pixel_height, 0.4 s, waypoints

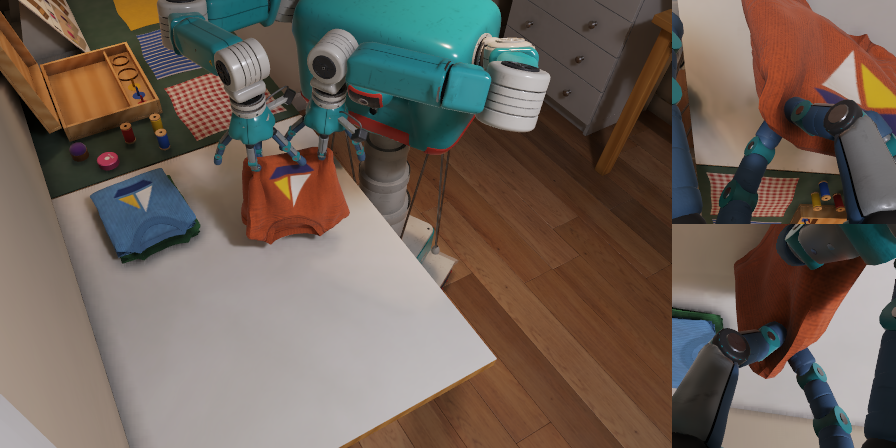R -144 746 792, 2 100 1, -5 2 -100, 4, tips 0 -7 124, 84 0 118, 0 10 124, -75 0 122. L -23 747 822, -10 99 3, -8 2 -100, 2, tips 0 9 123, 75 0 122, 0 -7 124, -75 0 122. Base. Camera 982, 0 76 65, 100 0 0

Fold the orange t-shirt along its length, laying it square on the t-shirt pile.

R273141233506529495496t500514491i501500500m500481489r500500500 L333142233505530497498t500488493i499500500m500519488r500500500 B500500500
